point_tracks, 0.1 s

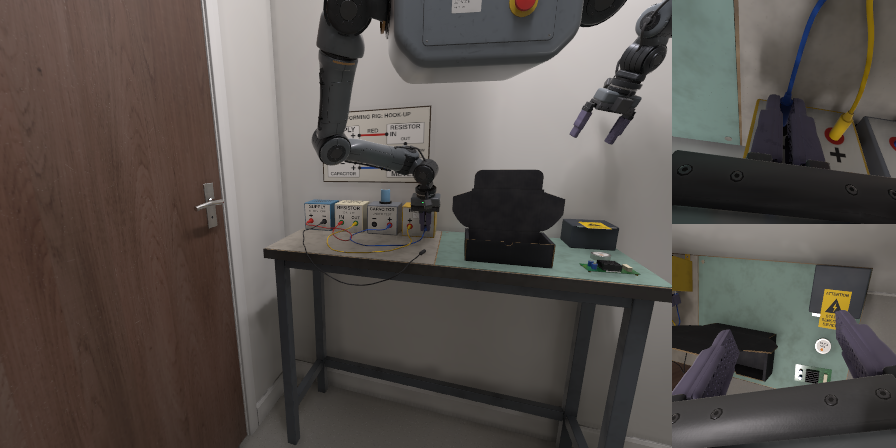R 753 -259 936, -15 80 58, 98 19 -2, 94. L 322 9 1150, 13 87 47, -93 -6 36, 10. Base. Camera 324, -3 -97 -22
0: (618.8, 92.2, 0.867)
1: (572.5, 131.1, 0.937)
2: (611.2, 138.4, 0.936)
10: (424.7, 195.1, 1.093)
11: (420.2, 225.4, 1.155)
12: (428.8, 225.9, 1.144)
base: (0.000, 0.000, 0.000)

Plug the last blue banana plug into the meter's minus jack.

0: (618.8, 92.1, 0.868)
1: (572.5, 131.0, 0.938)
2: (611.1, 138.3, 0.936)
10: (425.0, 194.2, 1.103)
11: (422.0, 224.0, 1.165)
12: (427.7, 224.3, 1.158)
